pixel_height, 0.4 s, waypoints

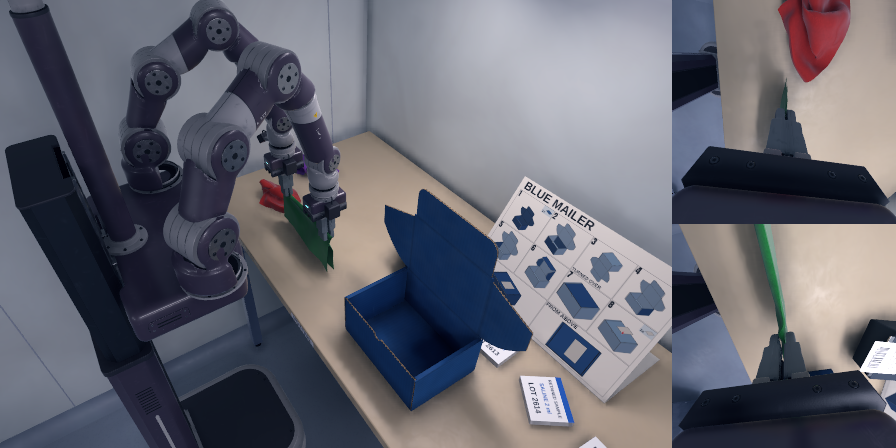R -46 816 906, 0 100 0, 85 0 53, 9. L -159 818 1090, -1 100 -1, 85 1 53, 2. Base. Camera 951, -2 66 75, 100 3 0

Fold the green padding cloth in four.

R326233127500500501498 L287190127501500500501 B500500500
